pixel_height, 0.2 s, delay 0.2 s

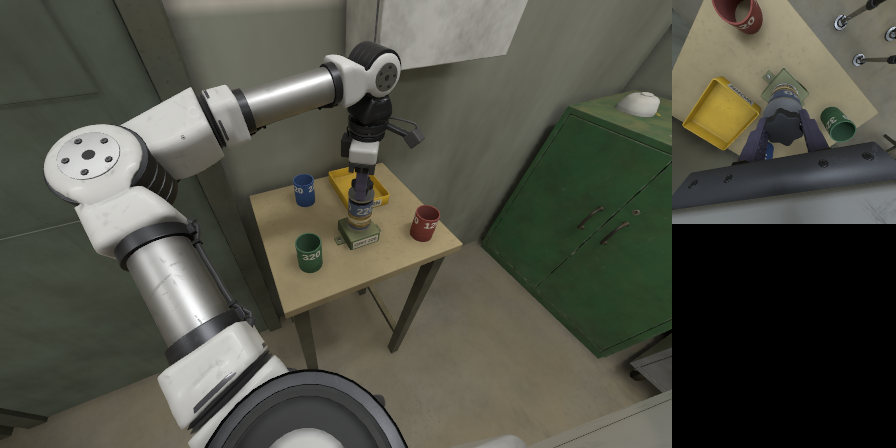R 56 344 440, 0 100 2, -19 1 -98, 42. Camera 499, 0 72 69, 100 0 0

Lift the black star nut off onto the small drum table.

R361186156499482500490
